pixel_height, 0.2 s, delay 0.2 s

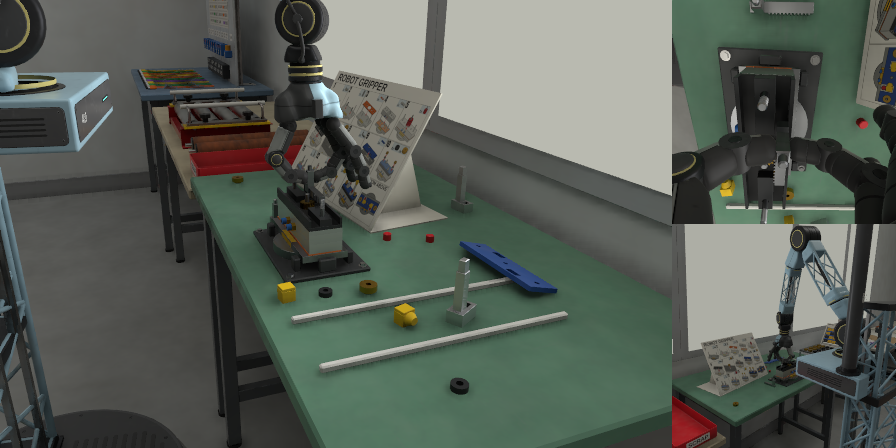R -42 302 986, 5 100 -5, 93 -2 36, 6, tips 0 -17 157, 30 94 176, 0 12 159, -30 95 176. Base. Camera 423, 0 36 93, 100 -1 0

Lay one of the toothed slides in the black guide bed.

R310182118500500500494t500507496i500500500m500488493r500500500 B500500500
